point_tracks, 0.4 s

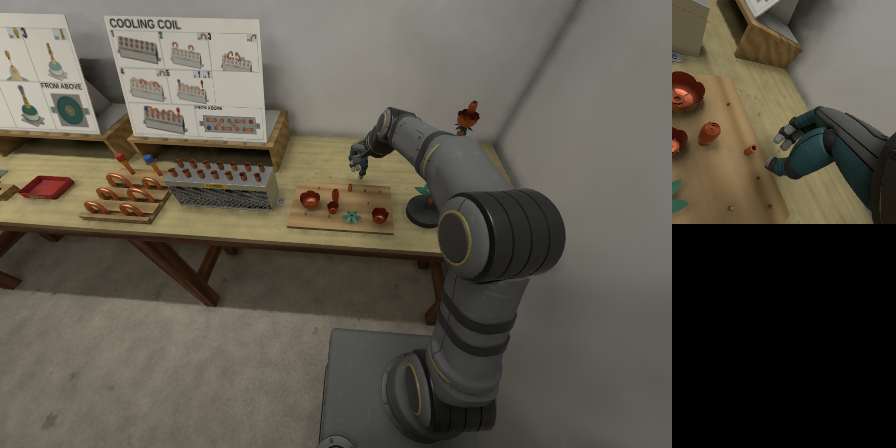R 62 -148 691, -2 62 78, -38 -73 57, 20, tips 13 23 105, 20 56 105, 5 55 105. Camera 547, 0 -61 -79
0: (362.0, 131.1, 0.598)
1: (360.4, 174.7, 0.680)
2: (354.2, 166.0, 0.703)
3: (0.013, 0.023, 0.105)
4: (0.020, 0.056, 0.105)
5: (0.005, 0.055, 0.105)

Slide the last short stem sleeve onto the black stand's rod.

0: (354.4, 134.8, 0.610)
1: (354.8, 176.8, 0.694)
2: (349.0, 168.3, 0.716)
